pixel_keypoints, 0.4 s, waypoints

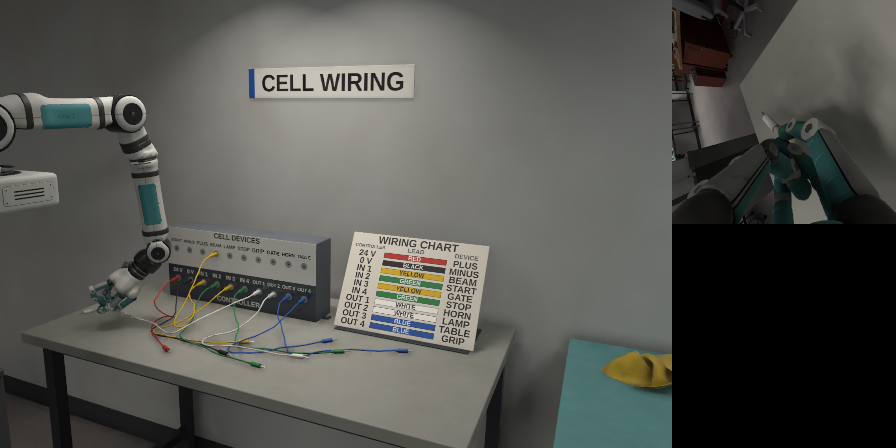R -703 255 1655, -70 71 3, 66 66 -35, 16, tips 0 28 98, 6 -6 142, -7 -11 122, -6 3 142, -26 -8 109. Base. Camera 643, 1 -98 -20

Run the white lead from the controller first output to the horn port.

R309542468284576486286587485t500499502i492505494m498498497r507494494l500500500 B500500500
